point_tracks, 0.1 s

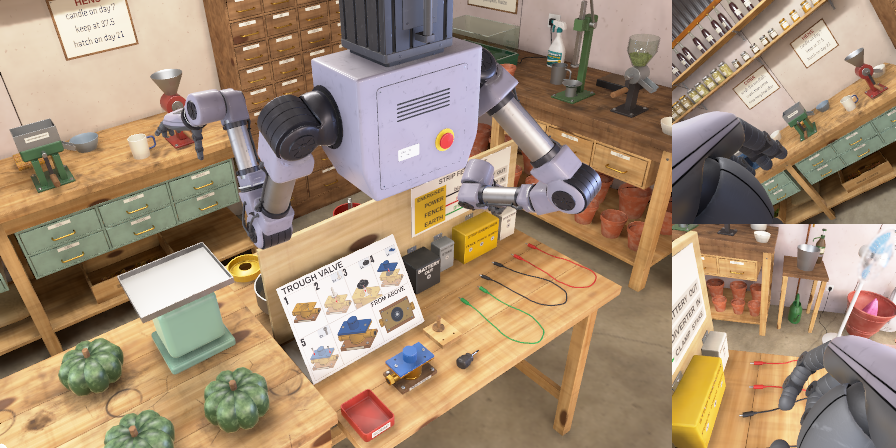R 448 -49 1736, -17 57 81, 95 -12 28, 13, tips 16 27 109, 23 66 109, 5 43 74, -11 40 66, -27 38 60. L -394 -215 1507, -16 65 75, 68 62 -39, 96, tips 15 12 123, 26 -105 124, 5 -106 125, -16 -106 122, -40 -102 103. Base. Camera 2066, -8 -83 -55
0: (497.3, 182.5, 1.639)
1: (477.1, 207.6, 1.732)
2: (486.5, 206.4, 1.741)
3: (0.016, 0.027, 0.109)
4: (0.023, 0.066, 0.109)
5: (0.005, 0.043, 0.074)
6: (-0.011, 0.040, 0.066)
7: (-0.027, 0.038, 0.060)
10: (184.9, 105.5, 1.417)
11: (199.2, 154.3, 1.484)
12: (174.2, 129.5, 1.530)
13: (0.015, 0.012, 0.123)
14: (0.026, -0.105, 0.124)
15: (0.005, -0.106, 0.125)
16: (-0.016, -0.106, 0.122)
17: (-0.040, -0.102, 0.103)
base: (0.000, 0.000, 0.000)

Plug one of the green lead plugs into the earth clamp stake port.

0: (497.3, 182.5, 1.639)
1: (476.9, 207.6, 1.731)
2: (486.4, 206.4, 1.741)
4: (0.023, 0.066, 0.110)
10: (184.8, 105.4, 1.418)
11: (199.1, 154.3, 1.484)
12: (174.0, 129.5, 1.530)
base: (-0.003, -0.002, 0.034)
